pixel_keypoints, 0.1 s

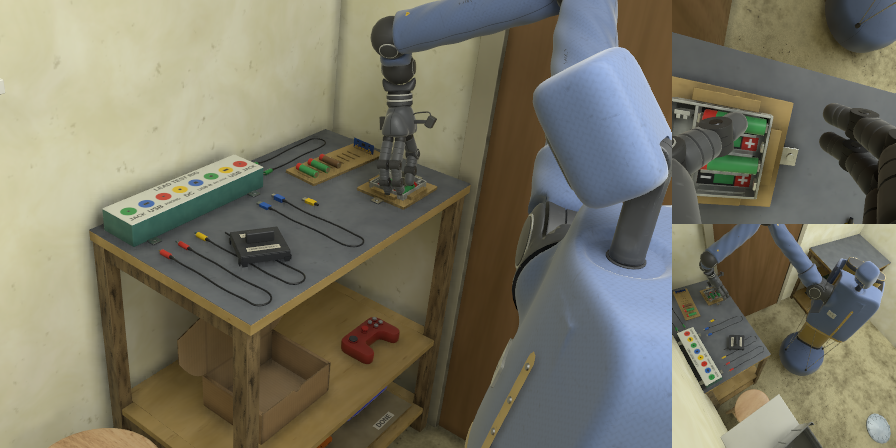R 155 -100 1789, 5 97 25, -47 24 -85, 70, tips 0 -46 176, 15 46 178, -15 47 178. Base. Camera 858, 6 -86 -50

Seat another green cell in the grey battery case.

R563364503572434503556445499t500493501i500504500m500503499 B500500500
